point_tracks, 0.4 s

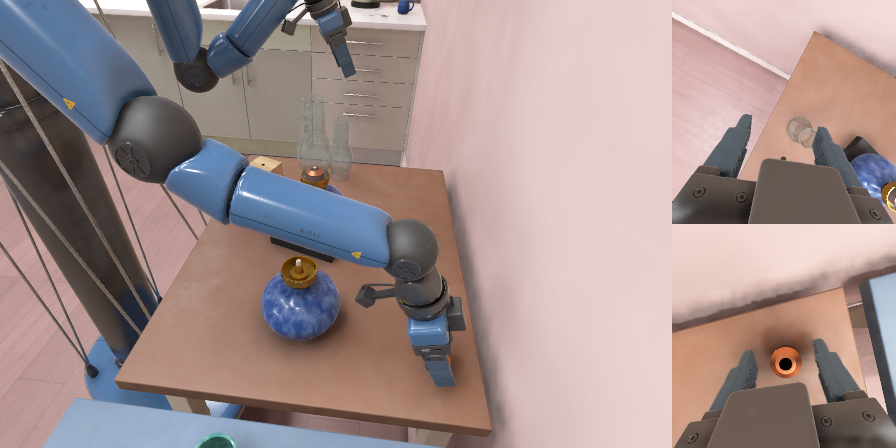R 165 203 582, 35 77 53, -19 62 -76, 66. L 22 -376 896, 37 67 64, 19 63 -76, 72. Base. Camera 552, 2 -77 -63
0: (425.1, 303.8, 0.518)
1: (441.7, 331.7, 0.615)
2: (443.0, 381.3, 0.549)
10: (324.4, 12.1, 0.819)
11: (348.4, 70.3, 0.862)
12: (340.4, 58.4, 0.931)
base: (0.000, 0.000, 0.000)

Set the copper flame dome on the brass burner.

0: (425.2, 303.8, 0.518)
1: (442.0, 341.2, 0.601)
2: (442.8, 369.9, 0.563)
10: (324.5, 12.2, 0.819)
11: (348.5, 70.4, 0.862)
12: (340.5, 58.5, 0.931)
